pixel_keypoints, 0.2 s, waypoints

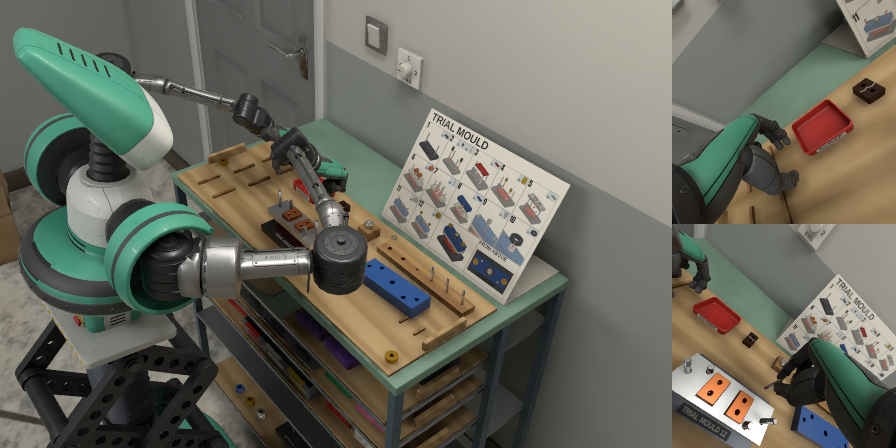R -26 -61 1673, 1 78 62, 73 -43 53, 0, tips 15 38 125, 16 55 126, 6 44 70, -10 41 62, -21 39 56. L -128 -152 1926, -1 80 60, -81 35 -47, 40, tips 15 -18 125, 24 -73 126, 7 -73 125, -10 -40 66, -22 -39 59. Base. Camera 1121, 0 -79 -61

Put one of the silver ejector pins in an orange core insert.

R467383509464452507473445509t501504499i500495498m500500501r500500500l501500501 L450354502443418503460408501t500498500i500500499m499500500r500500500l500500499 B500500500
